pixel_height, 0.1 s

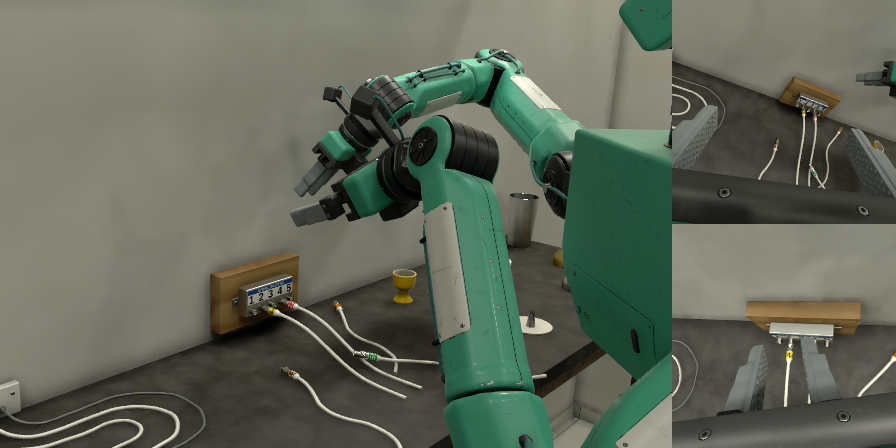R -37 315 1379, -61 76 20, 45 13 88, 30. L 9 225 956, -55 39 74, 67 -31 67, 110. Camera 605, 1 26 96, 100 -4 0

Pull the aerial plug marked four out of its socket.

R301215244497511486500 L334194379
